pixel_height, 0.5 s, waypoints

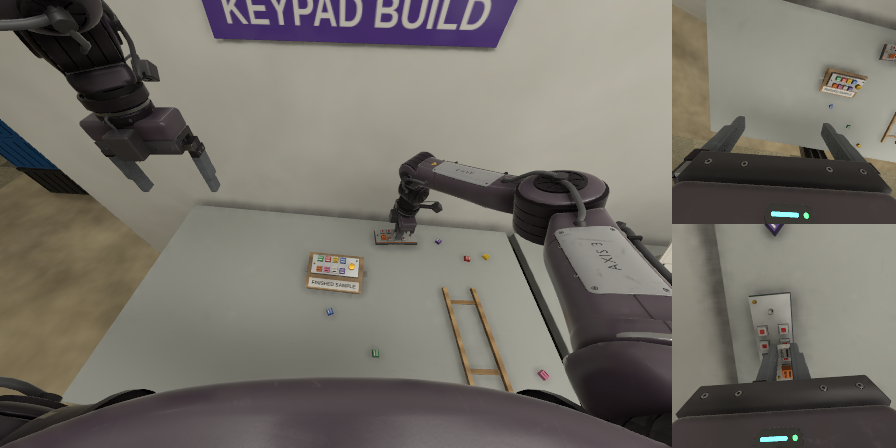R 220 642 466, 0 100 0, 0 0 -100, 17. L -275 263 299, 0 100 0, 100 0 0, 110. Base. Head 0 51. Camera 694, 0 78 62, 100 0 0

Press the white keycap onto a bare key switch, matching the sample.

R397233050500500500483 L177183431 B500501500
